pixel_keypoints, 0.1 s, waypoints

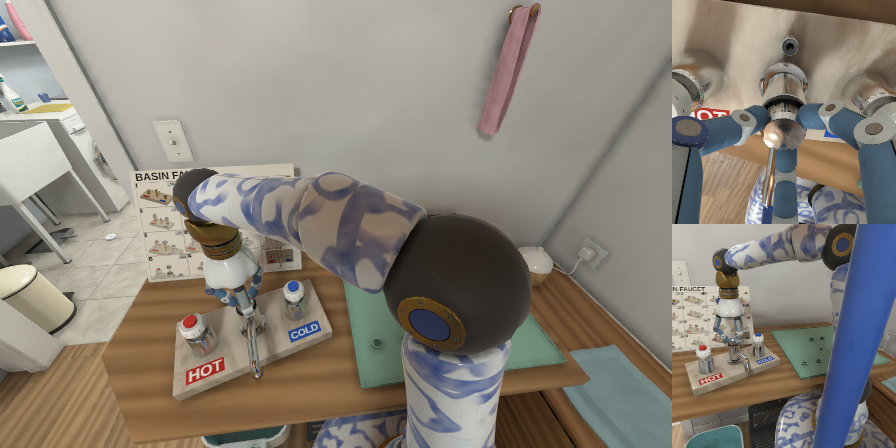R -185 155 513, 0 78 63, 100 0 1, 25, tips 0 -21 146, 19 9 145, -16 11 146. Base. Camera 570, 0 -78 -62

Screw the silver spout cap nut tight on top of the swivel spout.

R392549498400610500415612497t500529482i464483472m532475471 B500500500
